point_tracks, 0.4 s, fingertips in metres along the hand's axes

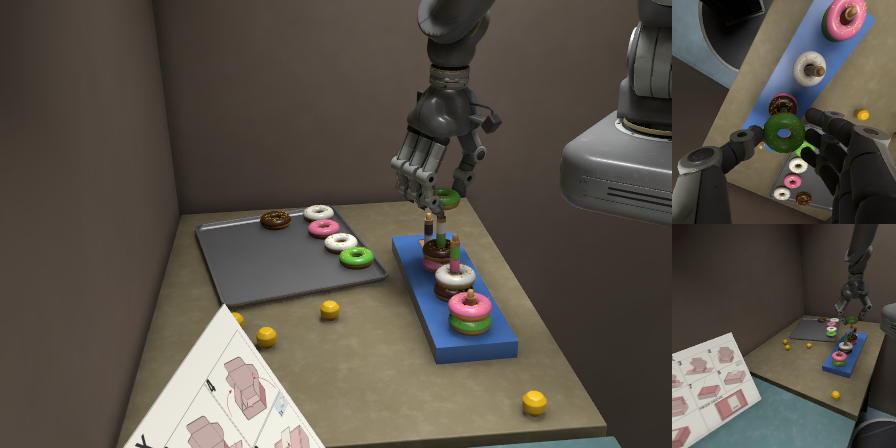R 171 -54 1241, 0 90 44, -82 25 -52, 54, tips 0 -39 175, 30 36 178, 0 38 179, -30 36 178. Camera 629, -3 -91 -40
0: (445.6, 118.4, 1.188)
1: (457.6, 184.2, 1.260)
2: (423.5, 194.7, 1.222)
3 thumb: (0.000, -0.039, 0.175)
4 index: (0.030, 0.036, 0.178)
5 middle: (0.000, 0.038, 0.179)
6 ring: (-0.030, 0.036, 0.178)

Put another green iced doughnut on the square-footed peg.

0: (445.0, 122.7, 1.191)
1: (454.0, 189.0, 1.260)
2: (426.9, 197.6, 1.229)
3 thumb: (0.000, -0.036, 0.175)
5 middle: (0.000, 0.035, 0.178)
